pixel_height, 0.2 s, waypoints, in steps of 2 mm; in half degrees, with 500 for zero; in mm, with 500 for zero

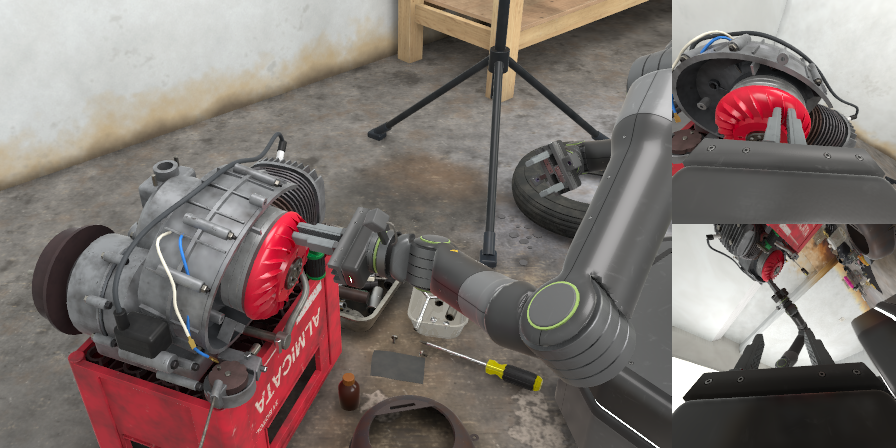R 391 802 1279, -63 -23 -74, 38 74 -56, 58. L -76 641 882, -88 6 46, 43 -30 85, 8. Camera 1117, -2 58 82, 100 4 0

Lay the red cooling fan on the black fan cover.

R538176158 L301233238500500500501
